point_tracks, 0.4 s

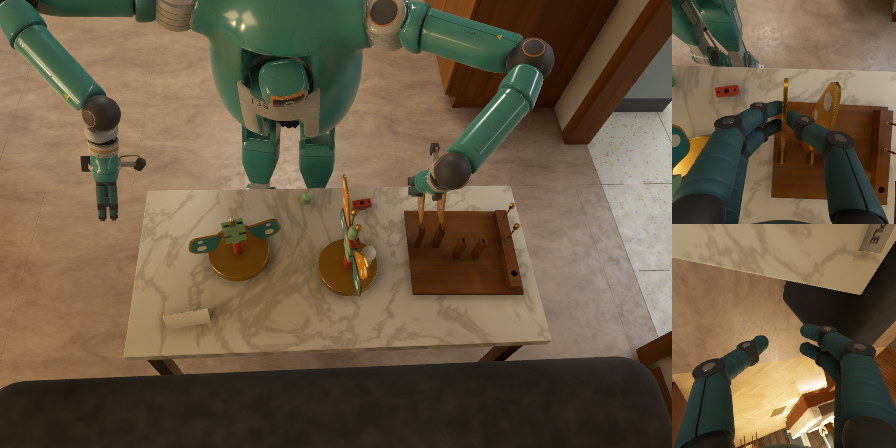R -519 -37 1189, -20 79 58, 36 61 -71, 35, tips 0 -26 145, 12 26 147, -12 25 147. L 211 -85 1255, -7 8 99, 100 0 7, 0, tips 0 9 146, 12 -8 147, -12 -7 147. Base. Camera 1193, 6 -50 -86
0: (103.7, 161.3, 1.120)
1: (105.9, 199.8, 1.209)
2: (107.1, 213.9, 1.170)
3: (0.000, -0.026, 0.145)
4: (0.012, 0.026, 0.147)
5: (-0.012, 0.025, 0.147)
10: (436.2, 179.8, 1.135)
11: (427.2, 187.8, 1.255)
12: (419.0, 187.7, 1.254)
13: (0.000, 0.009, 0.146)
14: (0.012, -0.008, 0.147)
15: (-0.012, -0.007, 0.147)
base: (0.000, 0.000, 0.000)

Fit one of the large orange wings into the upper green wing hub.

0: (103.6, 161.3, 1.120)
1: (105.8, 199.8, 1.209)
2: (107.1, 213.9, 1.170)
5: (-0.012, 0.026, 0.147)
10: (439.1, 167.0, 1.092)
11: (428.0, 176.2, 1.212)
12: (419.6, 176.6, 1.210)
13: (0.000, -0.010, 0.135)
14: (0.012, 0.006, 0.140)
15: (-0.012, 0.008, 0.139)
